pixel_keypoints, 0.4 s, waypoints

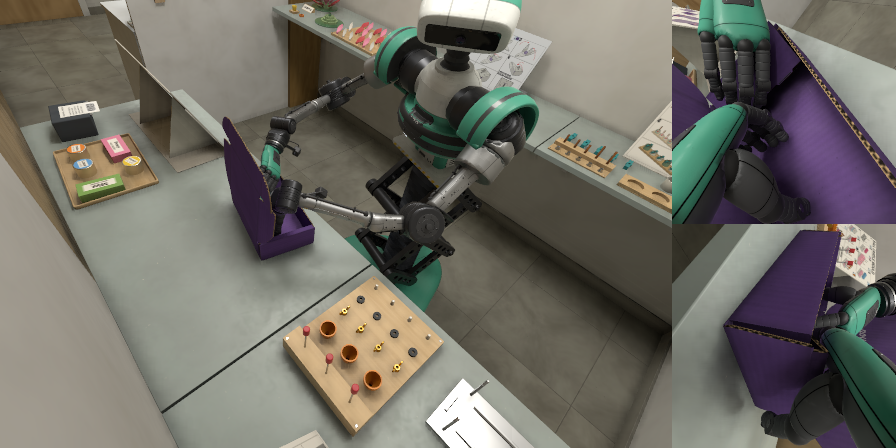R -255 -106 1041, -76 64 12, 48 68 -56, 54, tips 15 14 124, 21 88 121, 3 78 125, -12 77 122, -27 79 109. L -187 -1 984, -22 70 68, 48 68 -55, 67, tips 14 -4 124, 21 -84 125, 4 -86 125, -13 -88 122, -27 -88 110. Base. Camera 1574, 11 -68 -73

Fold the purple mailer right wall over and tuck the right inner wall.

R443416510411444504417462511t500503500i499484504m501498501r500500500l500500500 L438456511440517512430490507t501497500i501498500m500500500r500500500l500499499
